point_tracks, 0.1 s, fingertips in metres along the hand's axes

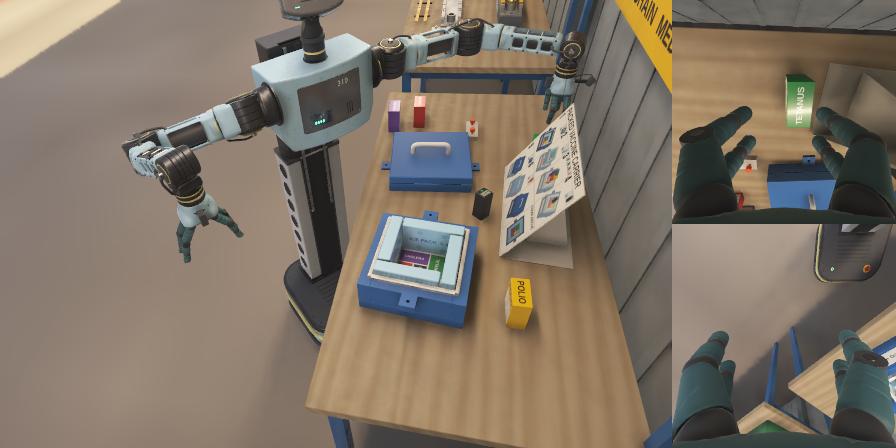R -298 39 1043, 10 71 70, 85 -43 32, 112, tips 19 -66 131, 19 66 131, -19 66 131, -19 -66 131. L 713 -363 1441, 8 71 70, -20 70 -69, 66, tips 19 41 131, 19 -41 131, -19 -41 131, -19 41 131. Base. Camera 991, -10 -71 -70
0: (193.3, 201.9, 0.959)
1: (183.1, 251.9, 1.023)
2: (235.1, 227.4, 1.064)
3 thumb: (0.019, -0.066, 0.131)
4 index: (0.019, 0.066, 0.131)
5 middle: (-0.019, 0.066, 0.131)
6 ring: (-0.019, -0.066, 0.131)
10: (562.8, 77.6, 1.358)
11: (554.5, 119.2, 1.412)
12: (550.6, 105.5, 1.471)
13 thumb: (0.019, 0.041, 0.131)
14 index: (0.019, -0.041, 0.131)
15 middle: (-0.019, -0.041, 0.131)
16 ring: (-0.019, 0.041, 0.131)
base: (0.000, 0.000, 0.000)

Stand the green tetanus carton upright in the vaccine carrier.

0: (193.0, 201.8, 0.960)
1: (182.9, 251.7, 1.023)
2: (234.9, 227.2, 1.064)
10: (562.7, 82.7, 1.368)
11: (555.0, 123.7, 1.422)
12: (551.1, 109.7, 1.481)
13 thumb: (0.019, 0.042, 0.131)
14 index: (0.019, -0.042, 0.131)
16 ring: (-0.019, 0.042, 0.131)
